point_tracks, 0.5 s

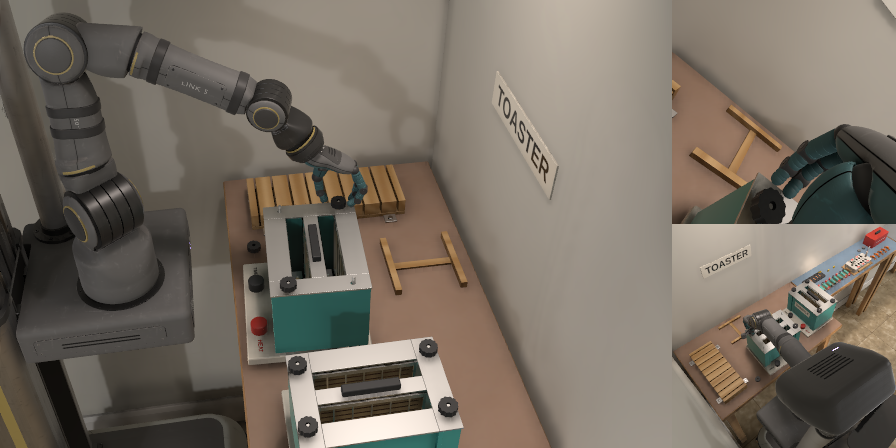R 3 -45 1331, -1 75 66, 100 2 -1, 33, tips 13 17 104, 18 63 106, 3 62 105. Base. Camera 1009, 0 -76 -65
0: (337.5, 137.8, 1.252)
1: (321.3, 195.9, 1.331)
2: (352.5, 196.5, 1.330)
3: (0.013, 0.017, 0.104)
4: (0.018, 0.063, 0.106)
5: (0.003, 0.062, 0.105)
base: (0.000, 0.000, 0.000)

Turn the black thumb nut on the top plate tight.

0: (337.9, 139.5, 1.254)
1: (330.6, 207.1, 1.314)
2: (343.6, 189.3, 1.350)
3: (0.013, 0.016, 0.104)
